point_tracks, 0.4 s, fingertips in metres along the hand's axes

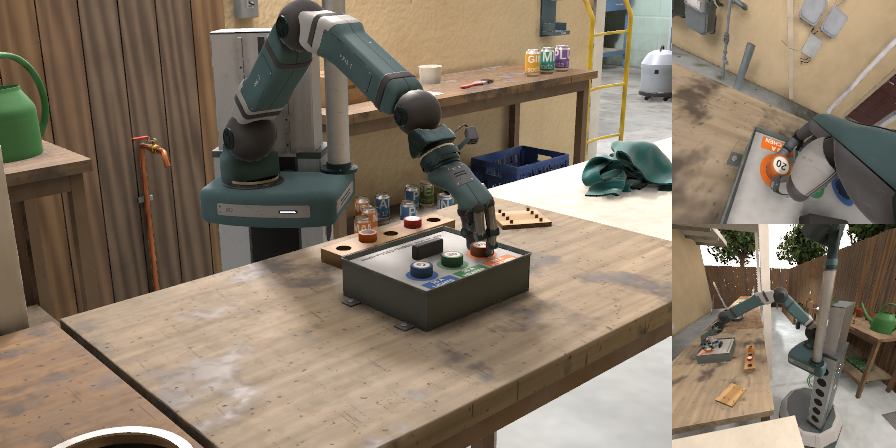R 232 33 1310, 22 91 36, 35 27 -90, 14, tips 8 27 123, 17 67 125, 7 44 64. Base. Camera 511, -3 -95 -30
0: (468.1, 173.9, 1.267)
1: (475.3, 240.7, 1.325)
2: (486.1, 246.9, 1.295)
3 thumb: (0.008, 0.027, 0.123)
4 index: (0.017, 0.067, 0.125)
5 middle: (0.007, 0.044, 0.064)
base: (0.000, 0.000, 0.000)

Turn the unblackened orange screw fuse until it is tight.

0: (452.6, 178.3, 1.270)
1: (476.4, 242.6, 1.319)
2: (480.4, 246.6, 1.300)
3 thumb: (0.024, 0.053, 0.114)
4 index: (0.019, 0.042, 0.115)
5 middle: (0.007, 0.044, 0.063)
